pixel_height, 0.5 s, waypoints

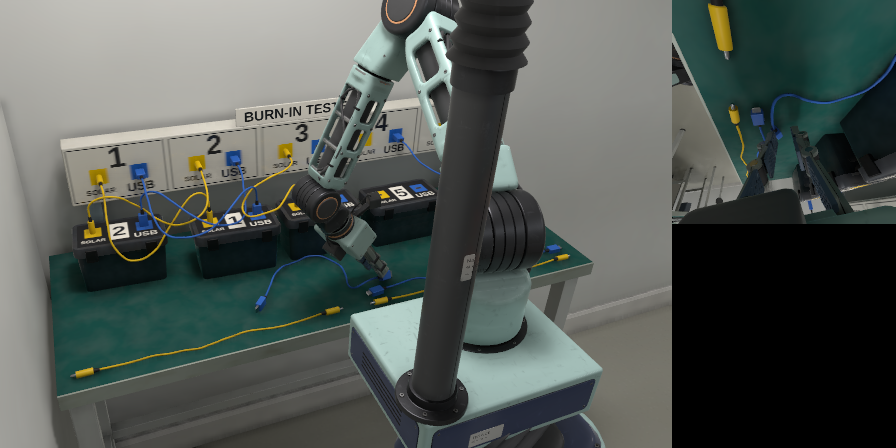R 107 750 1076, 44 79 43, -71 1 71, 26. Camera 795, 2 52 85, 100 -4 0

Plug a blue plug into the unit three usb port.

R371268044528500473500
